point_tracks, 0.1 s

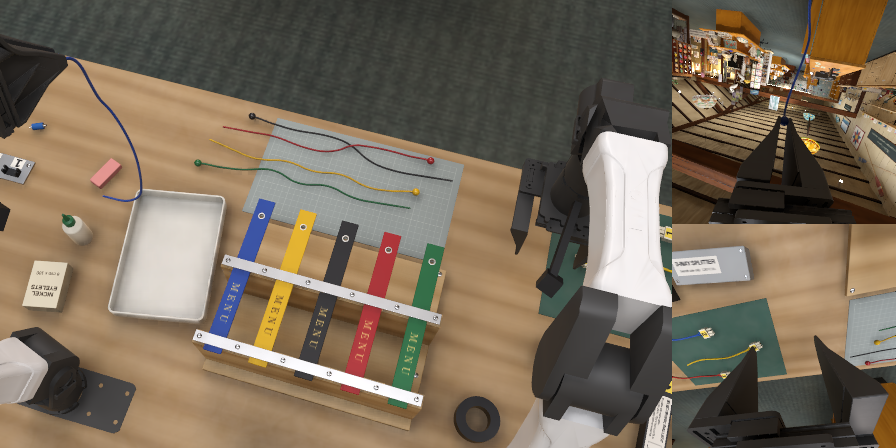R 283 42 858, 2 40 92, -96 -24 13, 75. L -250 -140 560, 51 -66 55, -85 -49 20, 10. Camera 917, 1 -40 -92
0: (576.0, 217.2, 0.748)
1: (582.6, 263.0, 0.852)
2: (511.3, 245.2, 0.864)
10: (-68.5, 144.0, 0.494)
11: (36.1, 54.8, 0.563)
12: (62.5, 70.0, 0.557)

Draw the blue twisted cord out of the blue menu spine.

0: (575.9, 217.2, 0.748)
1: (582.5, 263.0, 0.852)
2: (511.3, 245.2, 0.864)
10: (-62.6, 154.2, 0.514)
11: (40.0, 79.4, 0.594)
12: (57.4, 88.4, 0.590)
